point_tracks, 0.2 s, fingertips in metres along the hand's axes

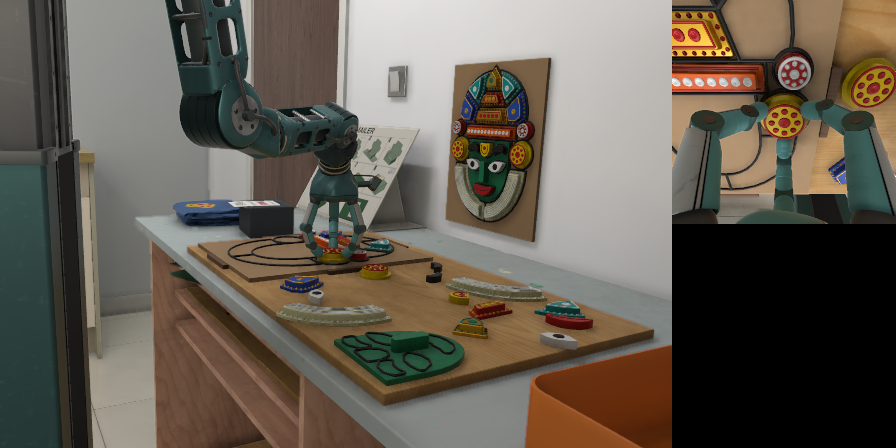R -6 46 1141, -2 98 18, -1 18 -98, 41, tips 0 -28 152, 25 15 152, -26 15 152. Base. Camera 302, 3 -98 -18
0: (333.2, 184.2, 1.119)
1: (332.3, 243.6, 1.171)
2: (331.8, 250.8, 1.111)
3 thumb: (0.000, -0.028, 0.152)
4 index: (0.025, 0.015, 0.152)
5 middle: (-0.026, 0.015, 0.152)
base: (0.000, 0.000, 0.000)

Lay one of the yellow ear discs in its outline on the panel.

0: (333.1, 186.3, 1.120)
1: (332.2, 246.4, 1.165)
2: (331.8, 251.9, 1.119)
3 thumb: (0.000, -0.023, 0.151)
4 index: (0.019, 0.011, 0.151)
5 middle: (-0.020, 0.011, 0.150)
